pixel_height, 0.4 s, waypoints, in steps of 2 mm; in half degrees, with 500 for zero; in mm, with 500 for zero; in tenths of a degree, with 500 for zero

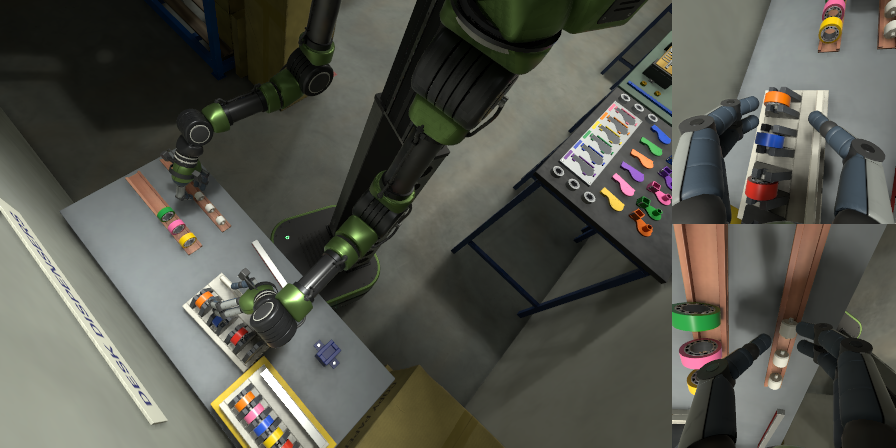R -257 1007 574, 2 100 4, 48 -4 88, 27, tips 0 -23 146, 12 21 146, -12 22 147. L -117 947 246, -73 66 21, 55 37 74, 54, tips 0 36 145, 12 -35 146, -12 -35 146. Base. Camera 1916, 15 89 44, 99 -17 0

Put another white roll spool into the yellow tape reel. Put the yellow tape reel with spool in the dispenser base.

R194188451496502503501t500500500i500500500m500500500 L198247476502514499501t500500500i500500500m500500500 B500500500
